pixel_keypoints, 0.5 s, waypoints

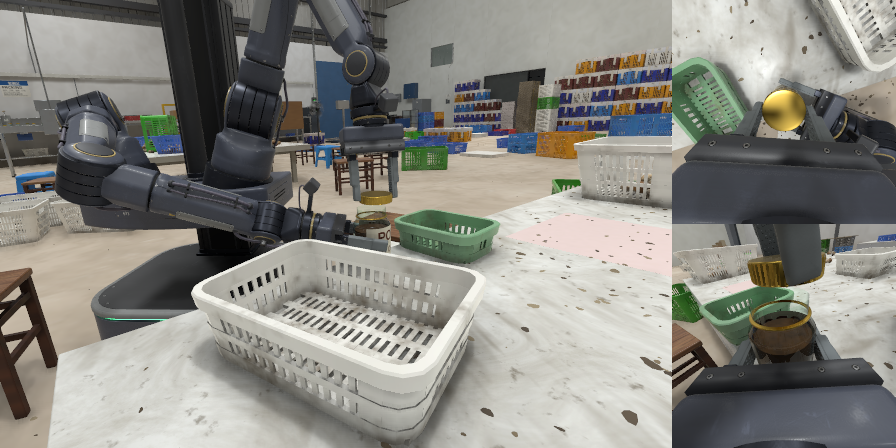R 87 28 683, 99 14 -5, -9 29 -95, 69. L 73 -58 651, 8 99 11, -98 10 -16, 59. Camera 634, -5 -96 -28

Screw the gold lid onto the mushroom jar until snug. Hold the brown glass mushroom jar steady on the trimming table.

R483507500542511493544531507 L528357513514455514550451512
